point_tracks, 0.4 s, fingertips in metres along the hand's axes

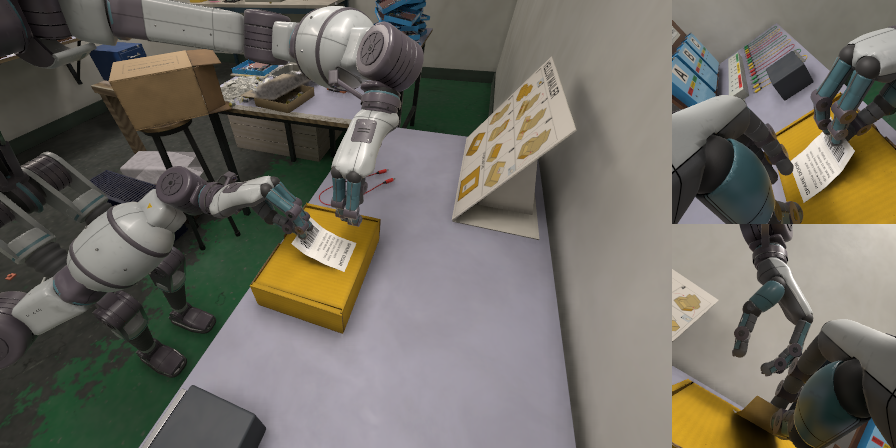R -68 7 590, 76 62 18, 53 -44 -73, 0, tips 22 48 152, 30 64 154, 6 65 154. L 34 -36 571, 4 73 69, 36 -65 67, 32, tips 21 -32 153, 30 -84 155, 6 -84 155. Base. Camera 533, -5 -72 -70
0: (250.0, 187.1, 0.568)
1: (297.8, 228.9, 0.597)
2: (302.4, 224.5, 0.582)
3 thumb: (0.022, 0.048, 0.152)
4 index: (0.030, 0.064, 0.154)
5 middle: (0.006, 0.065, 0.154)
10: (353.0, 147.0, 0.489)
11: (357.1, 196.1, 0.589)
12: (348.3, 212.7, 0.554)
13 thumb: (0.021, -0.032, 0.153)
14 index: (0.030, -0.084, 0.155)
15 middle: (0.006, -0.084, 0.155)
base: (0.000, 0.000, 0.000)

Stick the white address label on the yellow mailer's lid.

0: (251.7, 188.4, 0.567)
1: (295.2, 232.5, 0.608)
2: (300.6, 229.2, 0.594)
3 thumb: (0.022, 0.056, 0.150)
4 index: (0.029, 0.058, 0.151)
5 middle: (0.006, 0.061, 0.152)
10: (341.9, 173.4, 0.487)
11: (347.7, 218.1, 0.587)
12: (338.6, 236.2, 0.553)
14 index: (0.029, -0.084, 0.155)
15 middle: (0.006, -0.083, 0.154)
